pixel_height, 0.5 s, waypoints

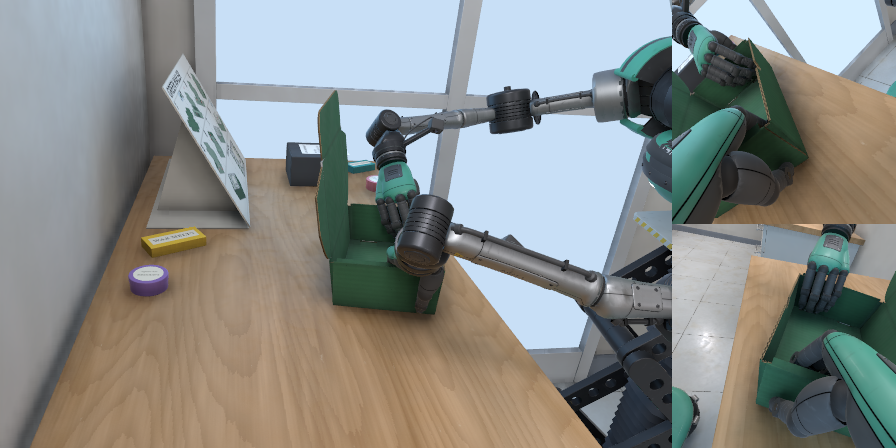R 190 416 929, 41 89 -20, -18 -13 -97, 4, tips 15 38 123, 20 57 126, 4 57 125, -13 58 121, -28 59 110. L 159 431 688, 4 99 11, -13 12 -98, 5, tips 16 -49 120, 20 -68 125, 4 -69 124, -13 -70 121, -27 -78 109. Base. Camera 454, 3 41 91, 100 -8 0

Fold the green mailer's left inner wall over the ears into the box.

R414233033499488500496t501507498i501495499m500497499l500499500 L443303031504478472495t501501501i500502500m500500499r500502500l500502500 B500500500
